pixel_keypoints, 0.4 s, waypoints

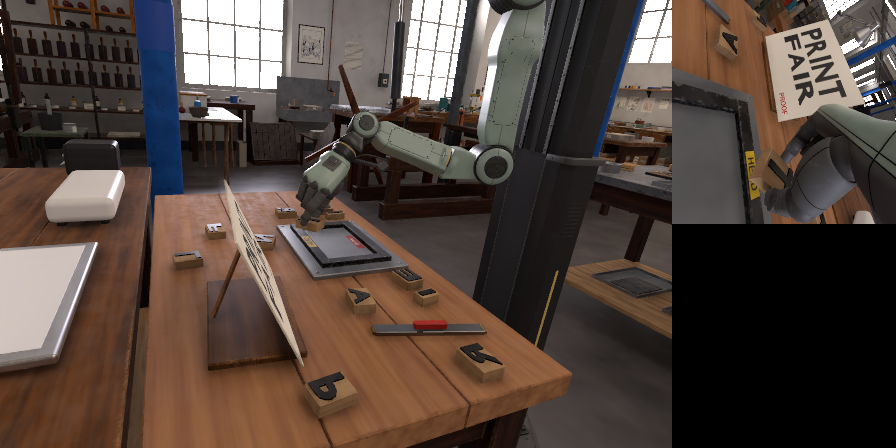R -62 -17 978, -43 81 40, -39 23 -89, 24, tips 20 27 149, 20 86 150, 8 54 76, -14 52 67. Base. Camera 403, 8 -94 -34

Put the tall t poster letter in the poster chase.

R512433489491498463491503474t501518496i502481496m500499501r500500500
